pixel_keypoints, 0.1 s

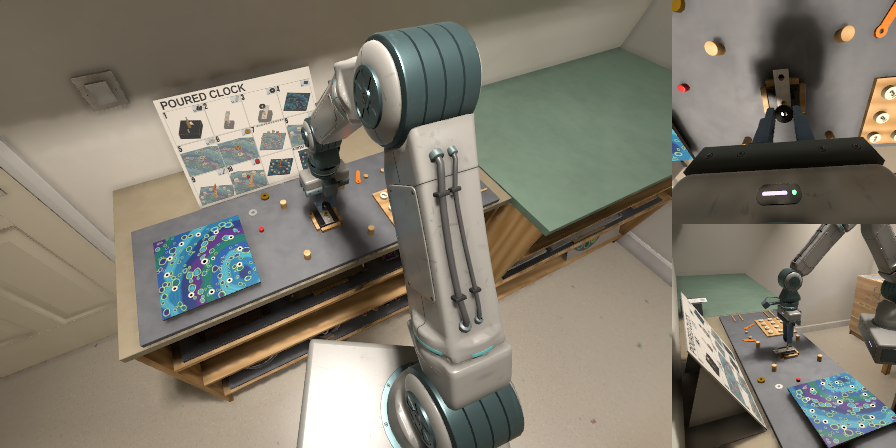R -28 -53 803, 0 60 80, 91 -33 25, 25. Base. Camera 697, 0 -59 -80

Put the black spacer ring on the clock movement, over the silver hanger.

R487425516483477516495470513 B500500500
